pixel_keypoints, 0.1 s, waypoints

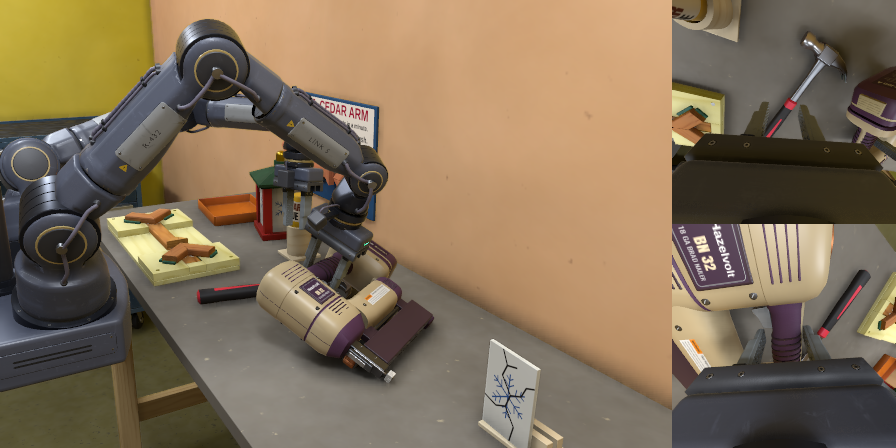R -26 91 1150, -33 81 49, -78 -52 34, 54. L -87 -4 1348, -6 98 17, 70 17 -69, 42. Base. Camera 1411, 1 -95 -31

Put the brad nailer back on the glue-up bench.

R505496479497591480467566469 L470422482475510488459499492 B500500500
